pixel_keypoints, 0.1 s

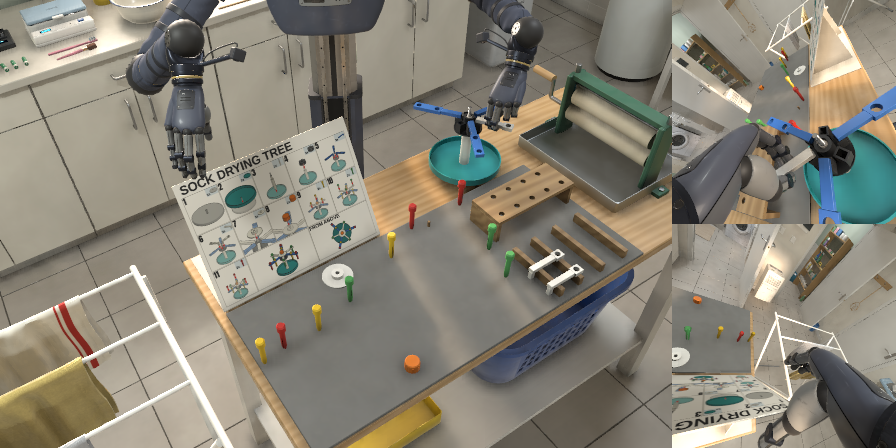R -266 -142 1278, 5 71 71, -2 71 -71, 96, tips 15 -12 123, 21 106 124, 4 106 125, -13 107 122, -28 104 102. L 395 -251 1576, 4 71 70, 49 -63 61, 9, tips 15 -34 124, 24 -59 125, 7 -58 125, -10 -43 56, -22 -42 51. Base. Camera 1984, -5 -71 -71

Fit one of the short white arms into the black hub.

R355319500t500500500i500500500r500500500 L664285500658345498656351502t501494499i500503499m499503499r500501500l501500500 B500500500
